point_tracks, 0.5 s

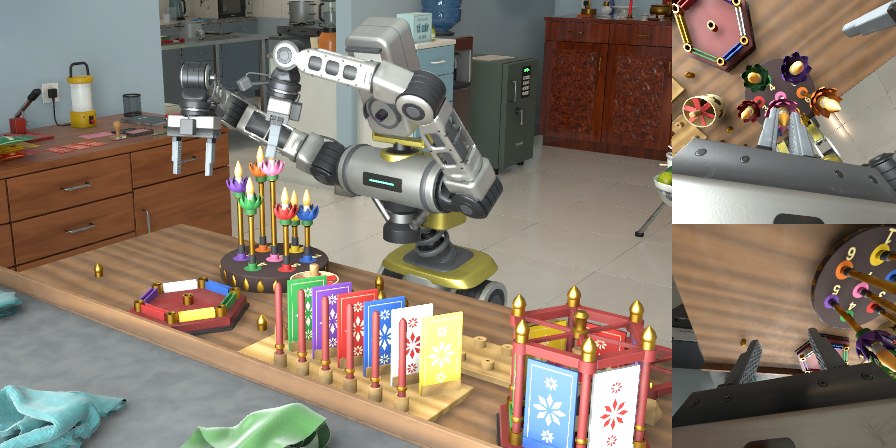R -323 -122 2025, -5 100 9, 97 7 -25, 66. L -138 -156 1923, -21 94 28, 0 -28 96, 15. Base. Camera 680, -1 -96 -29
0: (193.8, 115.2, 2.015)
1: (174.3, 167.7, 2.036)
2: (209.7, 169.7, 2.014)
10: (281.3, 95.4, 1.889)
11: (271.0, 148.5, 1.940)
12: (269.9, 151.9, 1.906)
base: (0.000, 0.000, 0.000)

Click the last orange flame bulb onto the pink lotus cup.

0: (193.8, 115.0, 2.015)
1: (174.3, 167.5, 2.036)
2: (209.8, 169.5, 2.014)
10: (281.7, 90.4, 1.886)
11: (271.8, 143.2, 1.941)
12: (270.3, 147.6, 1.898)
